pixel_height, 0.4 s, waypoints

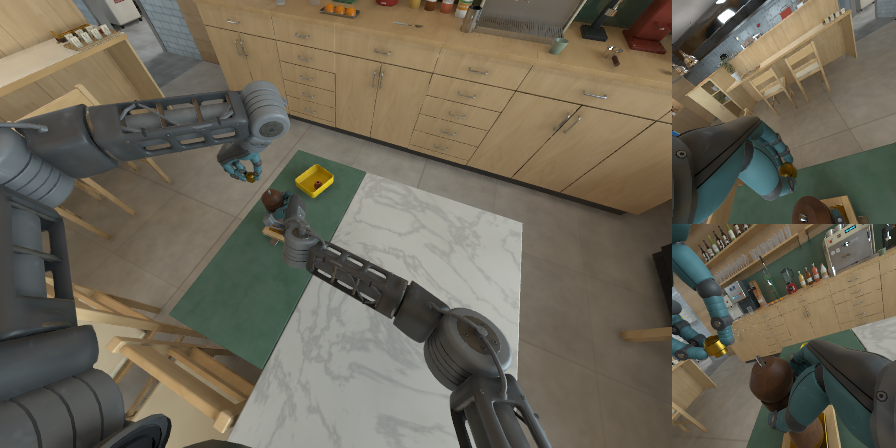R -181 545 391, -74 53 42, 49 0 87, 46, tips 15 15 124, 21 77 125, 4 76 125, -12 72 122. L -226 435 409, 0 100 1, 99 0 -14, 17, tips 15 -29 124, 24 -61 126, 6 -60 125, -10 -43 55. Base. Head 25 59. Camera 676, 0 86 51, 100 0 0

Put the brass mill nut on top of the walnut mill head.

R274204131500500500485t502519497i499491499m500495499r500498499 L263181239499471500485t502482495i498510497m500508497r500500500 B500500500
